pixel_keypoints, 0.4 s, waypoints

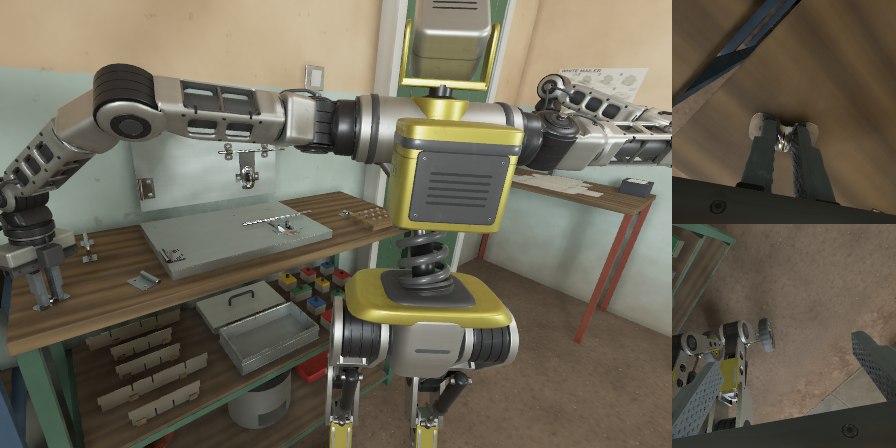R 534 -149 913, -6 93 36, 100 5 4, 110. L -555 140 647, -7 93 37, 29 -33 90, 15. Base. Camera 415, 6 -93 -36

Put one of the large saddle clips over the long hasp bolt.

L201513500223593490212601510 B500500500
